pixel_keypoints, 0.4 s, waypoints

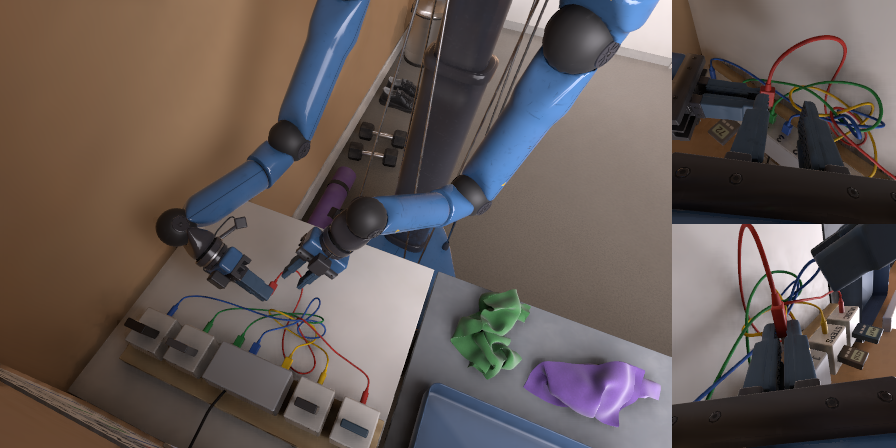R -153 147 861, 71 63 32, 55 -22 -81, 9. L -86 111 854, -63 55 54, 75 60 27, 30. Base. Camera 1656, 3 -57 -82

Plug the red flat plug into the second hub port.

R384555499428605492431603501 L487532501461586501442566500 B500500500
